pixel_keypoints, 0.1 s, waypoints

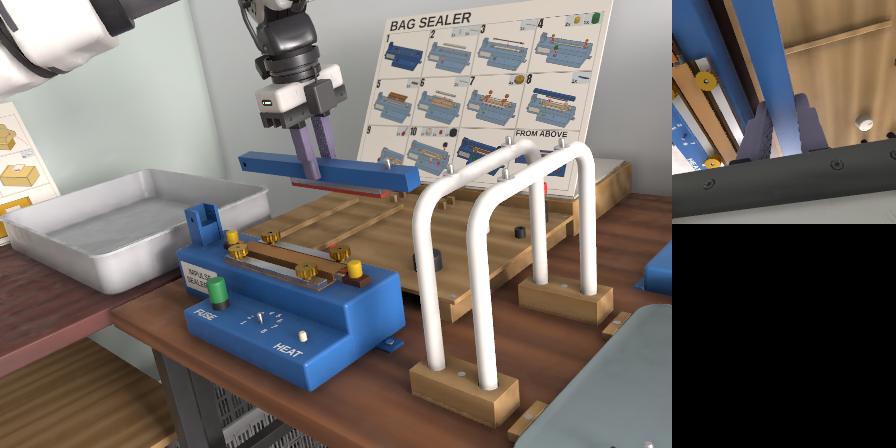R -20 -78 830, 24 88 41, 68 -45 58, 23. Base. Camera 328, -15 -93 -33

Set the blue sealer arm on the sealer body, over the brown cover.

R449286467465427474477419458 B500500500
